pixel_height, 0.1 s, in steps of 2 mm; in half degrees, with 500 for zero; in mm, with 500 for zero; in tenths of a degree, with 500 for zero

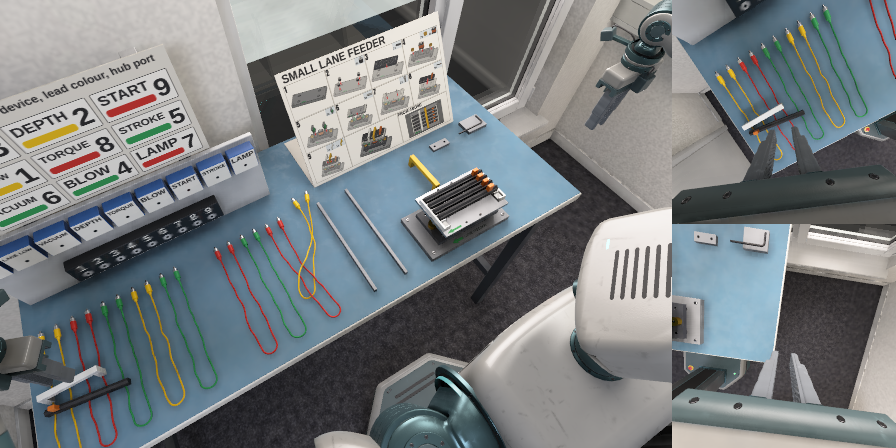R 624 737 742, 0 100 0, 87 0 49, 22. L -558 762 146, 2 100 1, 99 -2 15, 29. Base. Camera 1775, -4 85 52, 100 4 0

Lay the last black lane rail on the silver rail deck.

R595120519500500500500 L030392494500481502500 B500500500
